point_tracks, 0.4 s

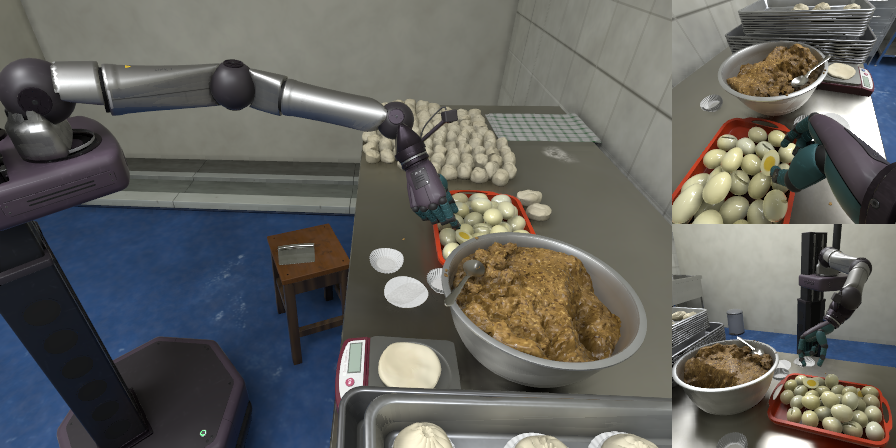R 251 -17 874, 62 60 51, -10 71 -70, 19, tips 15 23 124, 15 71 125, 6 43 73, -10 40 65, -21 39 58. Camera 1424, -3 -81 -59
0: (424.8, 178.3, 0.813)
1: (452.9, 208.9, 0.887)
2: (454.7, 221.7, 0.860)
3: (0.015, 0.023, 0.124)
4: (0.015, 0.071, 0.125)
5: (0.006, 0.043, 0.073)
6: (-0.010, 0.040, 0.065)
7: (-0.021, 0.039, 0.058)

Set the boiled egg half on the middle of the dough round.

0: (432.9, 202.7, 0.832)
1: (461.5, 226.4, 0.909)
2: (463.0, 242.0, 0.881)
3: (0.015, 0.021, 0.124)
4: (0.015, 0.073, 0.125)
5: (0.006, 0.043, 0.074)
6: (-0.010, 0.040, 0.066)
7: (-0.021, 0.039, 0.059)
